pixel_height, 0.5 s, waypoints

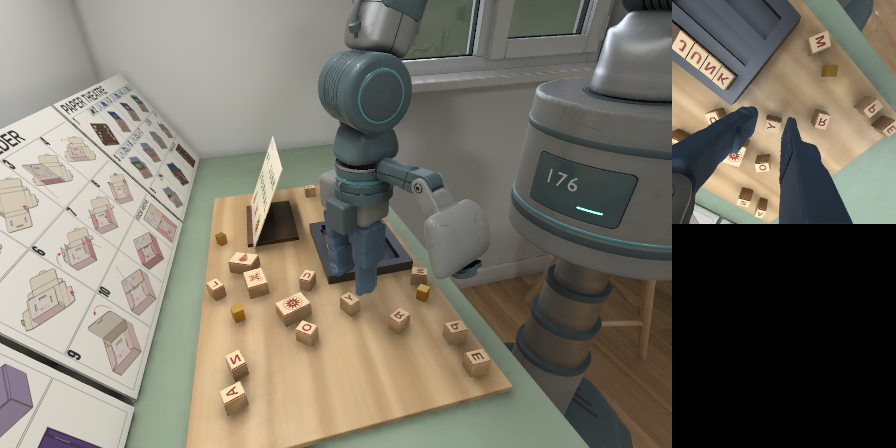R 26 316 378, 0 100 -1, 63 -1 -77, 34. Base. Camera 381, -2 51 86, 100 4 0

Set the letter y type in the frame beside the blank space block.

R361299031500499500500 B500500500
